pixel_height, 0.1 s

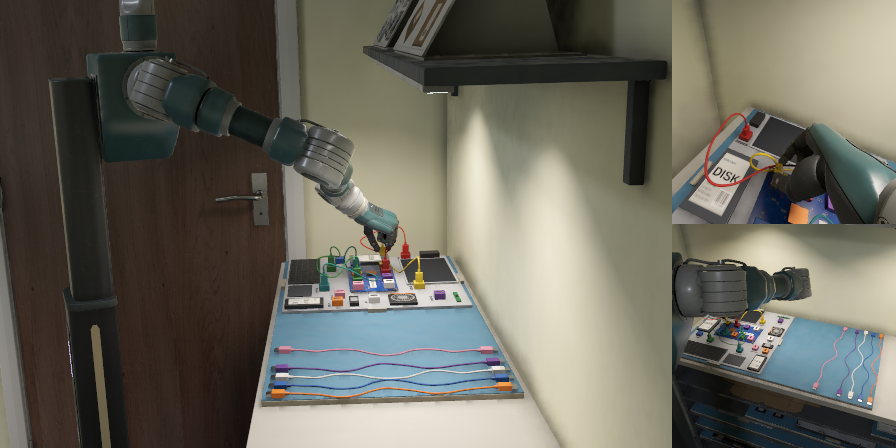R 99 512 1940, 4 92 39, 100 -5 1, 4, tips 15 34 124, 16 60 125, 7 45 63, -10 43 56, -22 42 51. Camera 593, -1 23 97, 100 3 0

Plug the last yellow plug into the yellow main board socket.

R382247076501500500496t501508498i501493498r500500500l500500500
